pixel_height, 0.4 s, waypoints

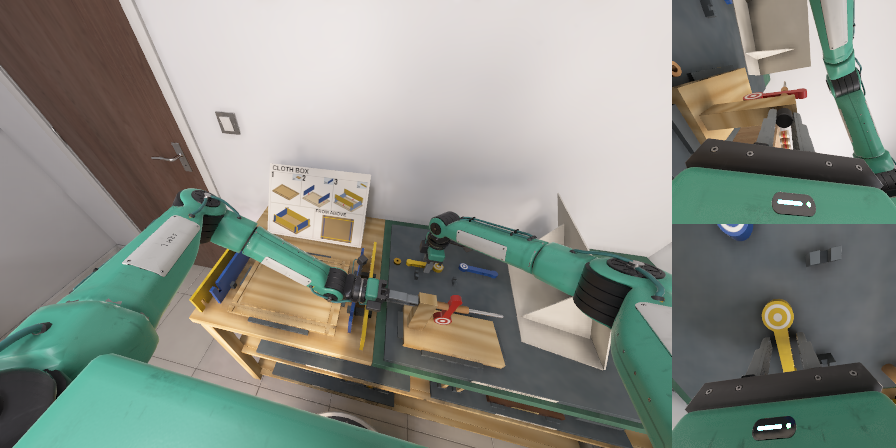R 339 689 508, 0 100 0, -21 0 -98, 38. L 196 546 288, 98 3 -22, -4 -95 -31, 22. Base. Camera 719, 0 69 73, 100 0 0

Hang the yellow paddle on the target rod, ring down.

R425264029500500499463 L411299173500500500478 B500500500
